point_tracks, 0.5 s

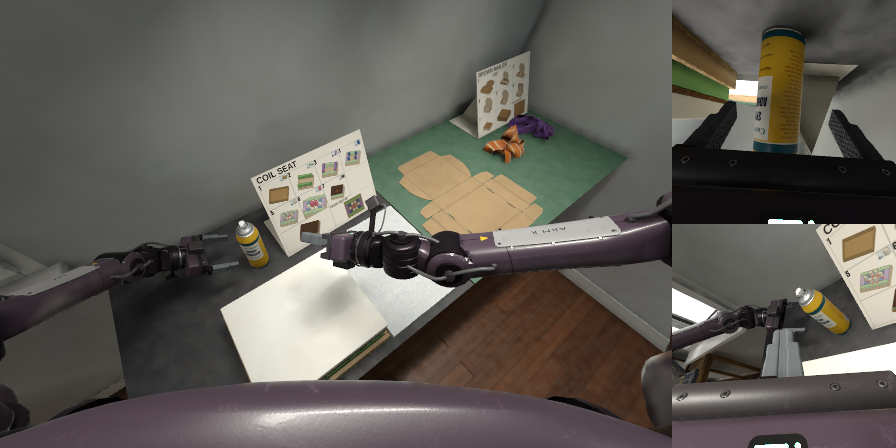R -61 29 568, -85 -13 52, 52 -3 85, 0. L -328 83 800, 75 -6 66, -50 -70 51, 100. Base. Head 0 54. Camera 816, 0 -59 -81
0: (356.2, 245.9, 0.506)
1: (304.1, 236.9, 0.560)
2: (309.8, 236.1, 0.577)
10: (183.0, 255.7, 0.721)
11: (221.9, 236.0, 0.830)
12: (233.4, 265.5, 0.770)
base: (0.000, 0.000, 0.000)
head: (-0.001, 0.936)

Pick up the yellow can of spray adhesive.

0: (356.3, 245.8, 0.506)
1: (304.2, 236.8, 0.560)
2: (309.9, 236.1, 0.577)
10: (206.3, 247.1, 0.736)
11: (241.4, 228.8, 0.846)
12: (254.3, 257.2, 0.785)
